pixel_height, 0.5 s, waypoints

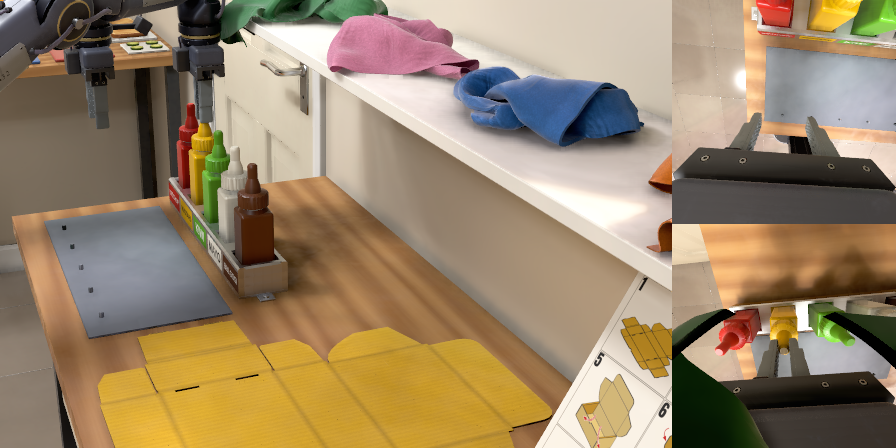R -219 477 1674, 0 100 0, 38 0 -93, 14. L -394 481 1669, 0 100 0, 38 0 -93, 60. Base. Camera 678, 0 37 93, 100 0 0

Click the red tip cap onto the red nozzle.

R203119189500500500511 L097115197 B500500500
